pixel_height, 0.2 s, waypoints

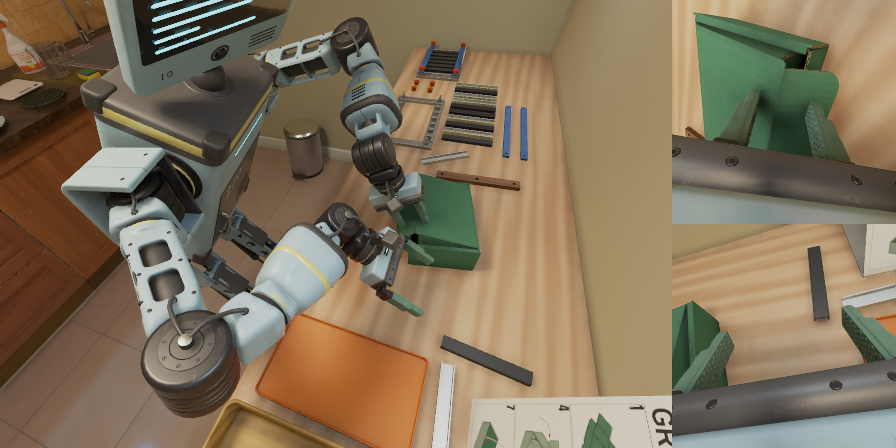R 132 556 324, 78 56 -27, -34 2 -94, 110. L 146 571 505, 46 88 -9, -87 47 18, 47. Base. Camera 677, -5 75 66, 100 7 0

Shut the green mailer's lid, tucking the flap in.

R421283120 L415220106503500518506 B500500500
